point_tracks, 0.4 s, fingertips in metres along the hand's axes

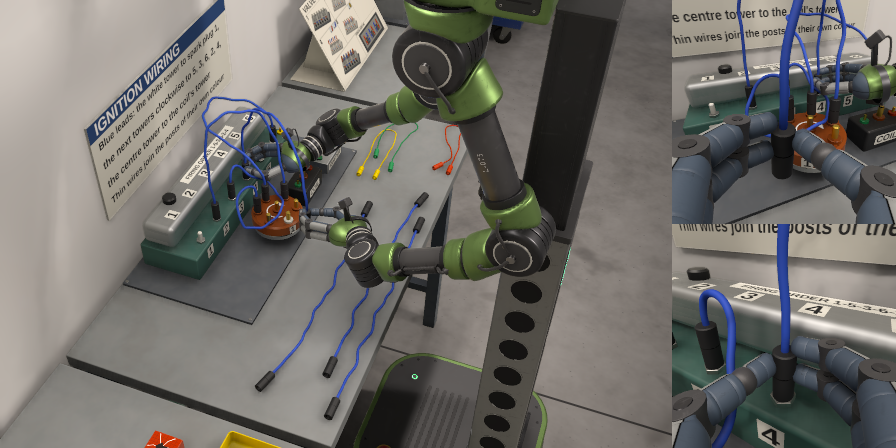R -215 -145 2076, -98 19 5, -11 -76 64, 10, tips 0 -14 144, 12 14 146, -12 13 146. L -58 -19 1857, -75 -31 59, 66 -40 63, 10, tips 0 14 144, 12 -13 146, -12 -14 145. Base. Camera 1420, 0 -73 -68
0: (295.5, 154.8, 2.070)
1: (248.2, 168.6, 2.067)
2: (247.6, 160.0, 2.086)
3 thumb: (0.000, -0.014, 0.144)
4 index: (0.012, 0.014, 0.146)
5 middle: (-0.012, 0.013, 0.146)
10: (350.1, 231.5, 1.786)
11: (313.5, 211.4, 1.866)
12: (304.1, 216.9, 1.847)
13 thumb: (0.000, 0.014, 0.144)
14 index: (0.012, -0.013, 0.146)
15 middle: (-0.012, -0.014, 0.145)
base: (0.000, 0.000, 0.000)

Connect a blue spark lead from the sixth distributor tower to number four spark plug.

0: (295.4, 153.7, 2.068)
1: (248.1, 166.4, 2.069)
2: (247.7, 160.6, 2.081)
3 thumb: (0.000, 0.013, 0.129)
4 index: (0.012, -0.008, 0.136)
5 middle: (-0.012, -0.011, 0.134)
10: (349.4, 231.2, 1.787)
11: (311.3, 212.1, 1.864)
12: (305.1, 215.7, 1.851)
13 thumb: (0.000, -0.002, 0.137)
14 index: (0.012, 0.004, 0.137)
15 middle: (-0.012, 0.002, 0.139)
